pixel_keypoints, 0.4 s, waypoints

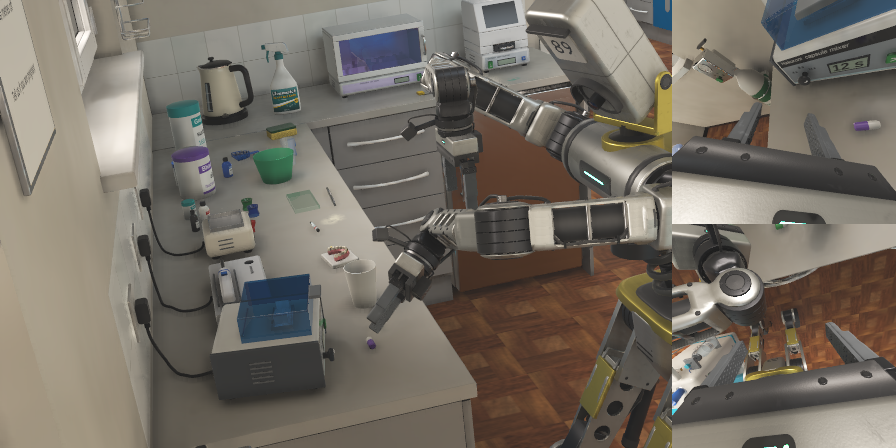R 233 -56 1691, 14 92 37, -18 -34 92, 110. L 71 171 1610, -58 78 -23, 8 34 94, 60. Camera 1728, -14 -92 -37

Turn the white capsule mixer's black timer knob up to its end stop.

done
